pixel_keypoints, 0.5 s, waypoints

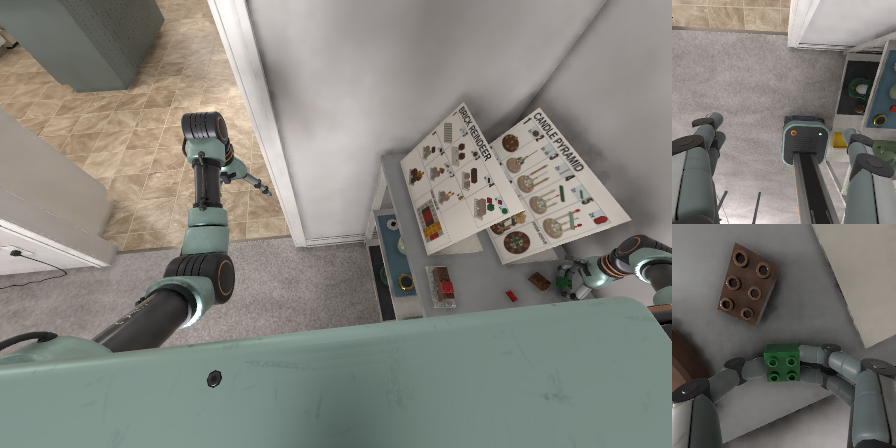R 708 185 751, 0 50 87, 39 -80 46, 26, tips 0 -23 128, 12 20 130, -12 20 130. L -280 -88 722, 0 50 87, 99 -9 5, 126, tips 0 75 145, 12 -74 147, -12 -74 147. Base. Camera 750, 0 -49 -87

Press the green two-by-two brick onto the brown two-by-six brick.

R756552448725587449726573442t500514494i500488495m500488495 L391413500431452500382458500 B500500500
